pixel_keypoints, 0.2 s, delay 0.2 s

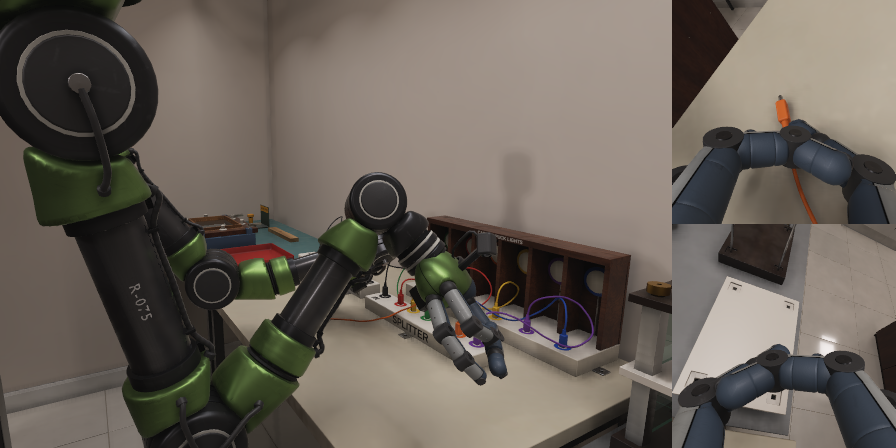R 172 153 483, 33 71 -63, -70 -27 -67, 0, tips 0 -4 143, 12 -22 97, -12 25 147. L -48 178 1089, -78 52 36, 53 24 81, 0, tips 0 11 146, 12 21 97, -12 -25 147. Base. Camera 419, 0 -98 -19

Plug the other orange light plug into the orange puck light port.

R604579500t500500500i500500500m500500500 L507581512t500500500i500500500m500500499 B500500500
